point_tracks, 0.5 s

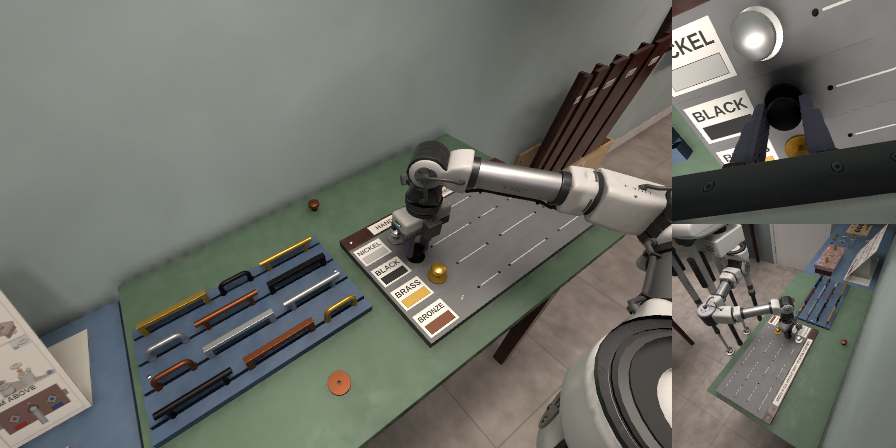R 179 53 720, 8 70 71, 89 -37 27, 30. Base. Camera 613, -8 -70 -71
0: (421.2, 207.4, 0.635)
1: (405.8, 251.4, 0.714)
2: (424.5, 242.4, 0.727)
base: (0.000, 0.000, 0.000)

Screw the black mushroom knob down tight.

0: (421.9, 208.1, 0.633)
1: (407.5, 243.6, 0.729)
2: (425.4, 251.7, 0.708)
